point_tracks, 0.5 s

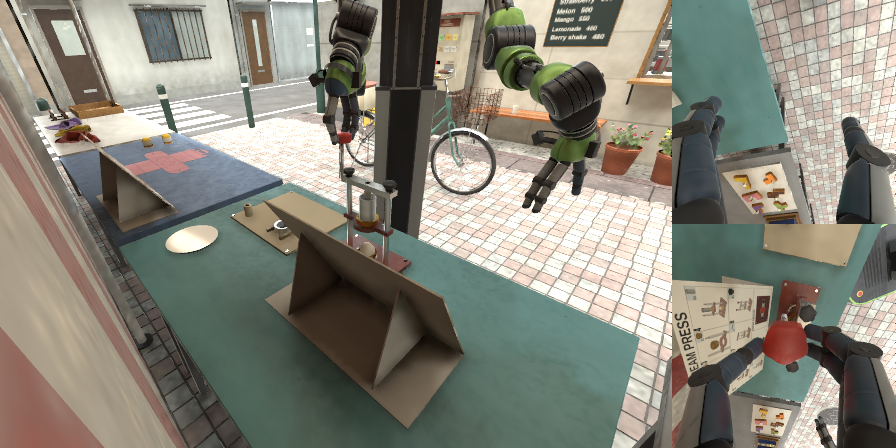R 12 -206 728, 1 88 47, 50 -41 76, 41, tips 0 -29 145, 12 29 146, -12 29 146. L 486 -61 696, 3 85 52, 90 -25 35, 126, tips 0 75 145, 12 -74 147, -12 -74 147. Base. Camera 1358, -4 -85 -52
0: (340.2, 76.8, 0.671)
1: (333.7, 136.6, 0.705)
2: (346.6, 131.4, 0.751)
3: (0.000, -0.029, 0.145)
4: (0.012, 0.029, 0.146)
5: (-0.012, 0.029, 0.146)
10: (574.1, 142.1, 0.633)
11: (575.4, 188.6, 0.721)
12: (531.8, 203.1, 0.670)
13: (0.000, 0.075, 0.145)
14: (0.012, -0.074, 0.147)
15: (-0.012, -0.074, 0.147)
base: (0.000, 0.000, 0.000)

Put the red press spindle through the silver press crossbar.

0: (373.7, 72.2, 0.644)
1: (370.3, 133.8, 0.689)
2: (374.0, 128.1, 0.727)
3: (0.000, -0.016, 0.142)
4: (0.012, 0.019, 0.144)
5: (-0.012, 0.018, 0.144)
10: (574.5, 142.2, 0.633)
11: (575.6, 188.7, 0.721)
12: (532.1, 203.1, 0.670)
